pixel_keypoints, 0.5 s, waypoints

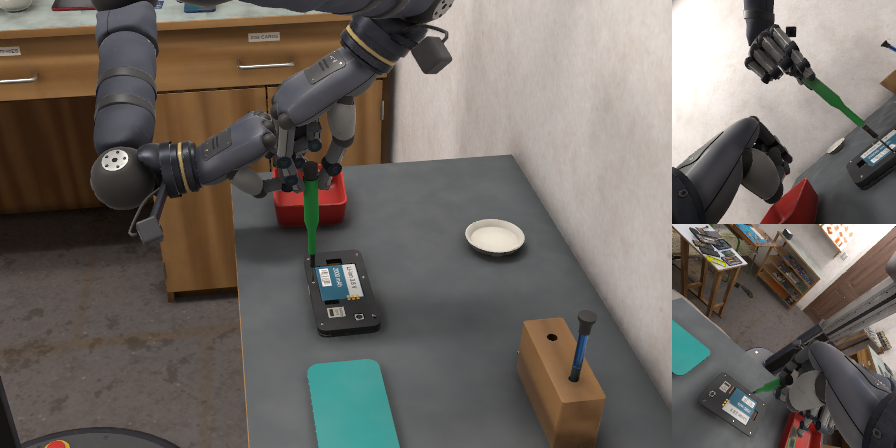R -24 -46 908, -2 82 58, -97 12 -21, 1, tips 15 37 124, 16 61 125, 7 45 63, -10 43 56, -22 42 51. L -26 -57 1036, 85 29 44, -51 69 52, 0, tips 21 -44 81, 17 -48 124, 6 -44 74, -10 -40 66, -23 -38 60. Base. Camera 1489, -1 -83 -56

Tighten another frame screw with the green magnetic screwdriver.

R478276501484432501469434502t503519493i503483494m500500500r500499500l501499501 L386376500t500500500i500500501m500500501r500500500l500500500 B500500500
